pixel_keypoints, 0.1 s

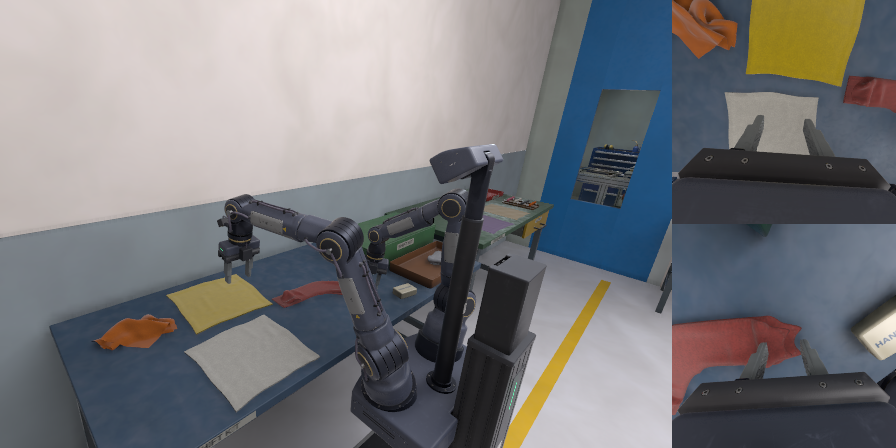R 131 245 1407, -14 93 34, 98 18 -8, 46. L -296 156 1074, -15 89 42, 71 -20 68, 56. Base. Camera 1523, 6 -94 -33

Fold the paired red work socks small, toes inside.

R537554502522591502541597501 L404524500
